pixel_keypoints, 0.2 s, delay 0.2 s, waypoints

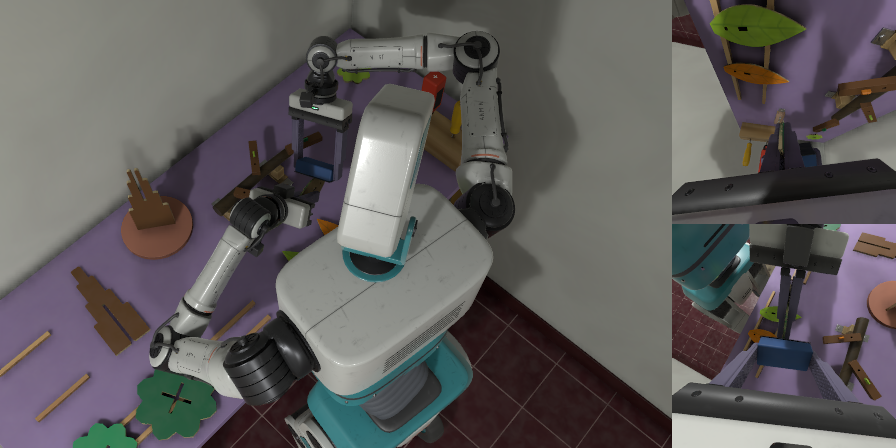R -40 -125 1487, -5 83 56, -88 -30 36, 89. L -54 -62 1494, 42 -20 89, -89 -30 36, 3. Base. Camera 1422, 2 -49 -87

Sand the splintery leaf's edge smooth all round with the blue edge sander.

R484344503502427504463409501 L449469501473454500479457501 B500500500
